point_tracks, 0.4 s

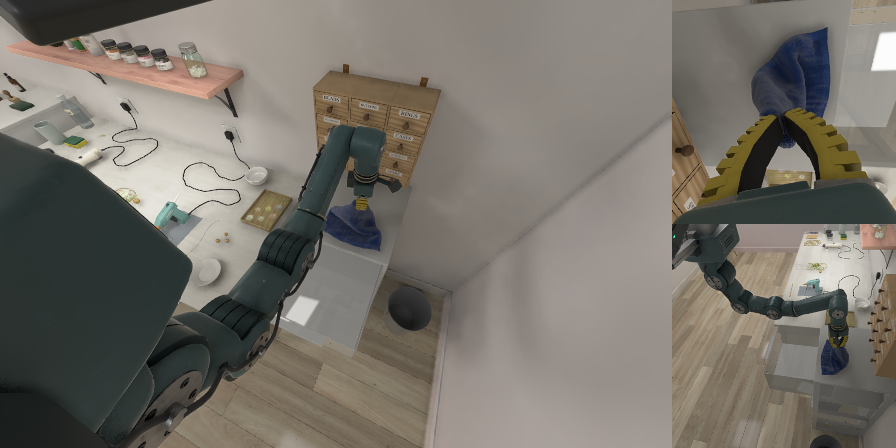R 81 -61 713, 3 49 87, -17 86 -48, 3. Base. Head 113 54. Camera 1565, 0 -58 -81
0: (364.1, 177.9, 0.609)
1: (361.2, 200.4, 0.718)
2: (360.4, 206.4, 0.707)
base: (0.000, 0.000, 0.000)
head: (1.978, 0.950)

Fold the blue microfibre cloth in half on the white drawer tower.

0: (364.4, 177.2, 0.609)
1: (361.6, 199.4, 0.720)
2: (360.5, 206.1, 0.708)
head: (1.976, 0.950)
